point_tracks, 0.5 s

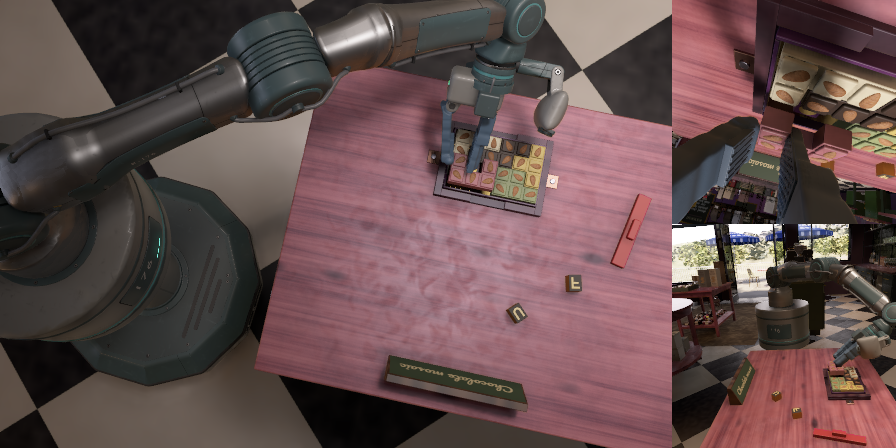R 213 -100 1242, -15 83 54, 98 21 -4, 23. Base. Camera 1272, -1 -17 -99
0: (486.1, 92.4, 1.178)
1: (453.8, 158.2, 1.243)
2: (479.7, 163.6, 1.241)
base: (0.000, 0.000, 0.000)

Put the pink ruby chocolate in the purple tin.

0: (486.4, 94.7, 1.184)
1: (455.0, 160.3, 1.249)
2: (478.5, 165.3, 1.247)
